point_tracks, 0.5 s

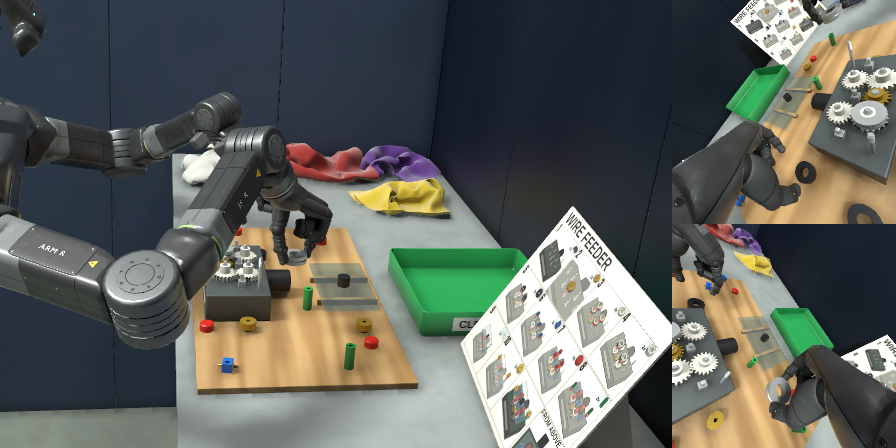R -65 47 1481, -7 92 37, 73 -20 65, 20, tips 15 22 124, 14 70 126, 7 45 63, -10 43 56, -22 41 51. L -151 -4 1772, -8 93 37, -92 -21 33, 32, tips 15 -14 124, 15 -80 125, 7 -44 74, -10 -40 66, -21 -39 60. Base. Camera 762, 8 -92 -38
0: (299.4, 182.2, 1.436)
1: (285.6, 254.7, 1.468)
2: (304.3, 249.1, 1.494)
3: (0.015, 0.022, 0.124)
4: (0.014, 0.070, 0.126)
5: (0.007, 0.045, 0.063)
6: (-0.010, 0.043, 0.056)
7: (-0.022, 0.041, 0.051)
10: (260.1, 162.2, 1.727)
11: (245.1, 218.1, 1.781)
12: (269.2, 223.8, 1.763)
13: (0.015, -0.014, 0.124)
14: (0.015, -0.080, 0.125)
15: (0.007, -0.044, 0.074)
16: (-0.010, -0.040, 0.066)
17: (-0.021, -0.039, 0.060)
base: (0.000, 0.000, 0.000)

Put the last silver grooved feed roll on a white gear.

0: (242.5, 170.9, 1.505)
1: (233.9, 239.5, 1.541)
2: (245.1, 236.2, 1.557)
3: (0.016, 0.041, 0.120)
4: (0.017, 0.050, 0.121)
5: (0.007, 0.045, 0.062)
7: (-0.021, 0.041, 0.052)
10: (259.3, 180.0, 1.741)
11: (244.7, 234.9, 1.795)
12: (268.5, 240.7, 1.777)
14: (0.014, -0.079, 0.125)
15: (0.007, -0.043, 0.073)
